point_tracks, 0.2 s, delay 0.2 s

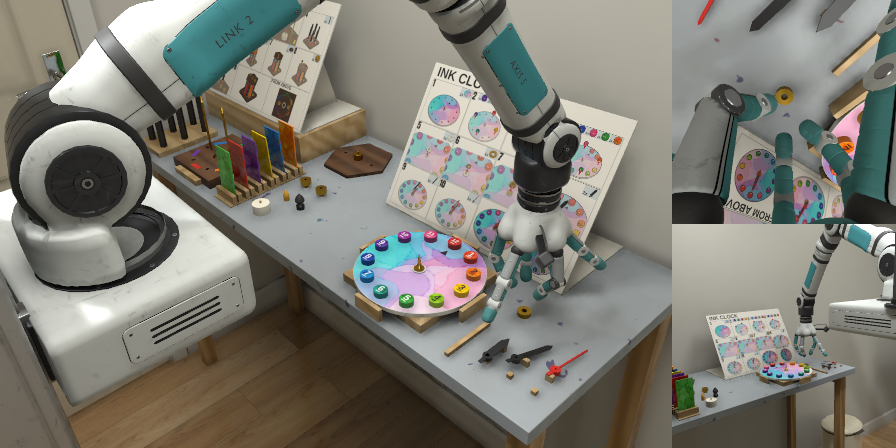R 300 93 1010, 7 83 55, -48 -46 75, 31, tips 0 -24 147, 108 -35 133, 14 19 146, -14 19 147, -112 -36 130. Base. Camera 721, -7 -83 -55
0: (535.0, 218.1, 0.944)
1: (538.6, 291.0, 0.991)
2: (515.9, 273.9, 1.030)
3: (0.000, -0.024, 0.147)
4: (0.108, -0.035, 0.133)
5: (0.014, 0.019, 0.146)
6: (-0.014, 0.019, 0.147)
7: (-0.112, -0.036, 0.130)
base: (0.000, 0.000, 0.000)

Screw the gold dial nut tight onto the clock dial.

0: (533.0, 225.8, 0.952)
1: (536.5, 298.1, 0.998)
2: (515.6, 280.1, 1.038)
4: (0.112, -0.036, 0.129)
6: (-0.014, 0.019, 0.146)
7: (-0.113, -0.037, 0.129)
